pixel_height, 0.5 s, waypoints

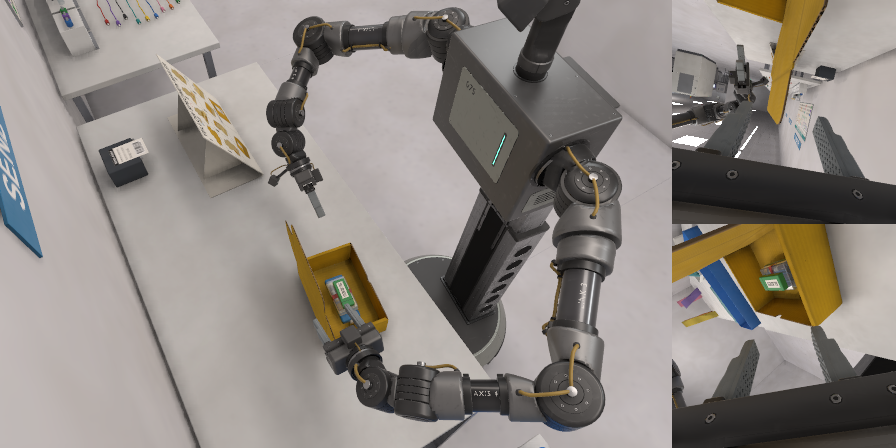R -44 1112 760, 41 57 -71, -5 79 61, 56. L -6 989 401, -43 37 82, -89 0 -47, 65. Base. Camera 1289, 0 84 54, 100 0 0

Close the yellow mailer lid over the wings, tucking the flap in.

R294208183507565427500 L332317300 B500500500
